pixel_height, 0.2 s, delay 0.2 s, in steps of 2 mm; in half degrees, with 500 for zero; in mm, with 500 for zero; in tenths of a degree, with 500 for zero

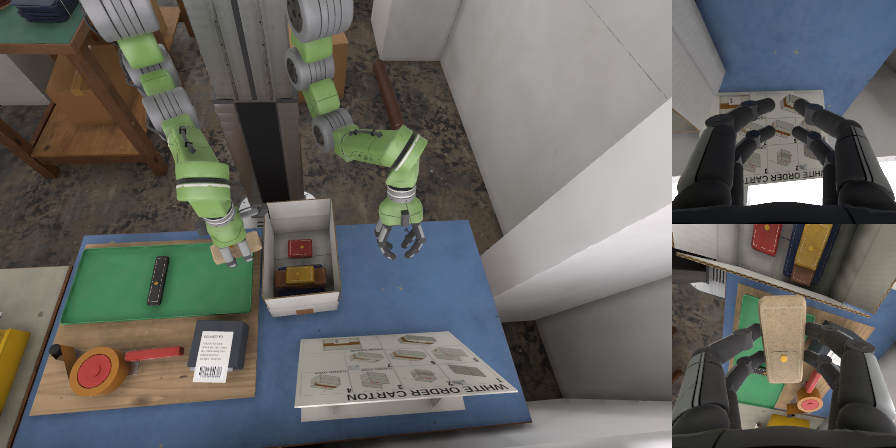R -196 674 298, -1 100 0, 40 0 -92, 42, tips 18 -30 146, 18 29 146, -18 29 146, -18 -29 145. L 188 680 302, 13 89 -43, 99 -10 9, 20, tips 18 18 147, 18 -18 146, -18 -18 146, -18 18 146. Base. Camera 1713, 5 88 47, 100 -5 0

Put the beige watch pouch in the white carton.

R288232514500533499485t500505499i500492498m500491498r500509498 L398248516500500500501t500500500i500500500m500500500r500500500 B500500500
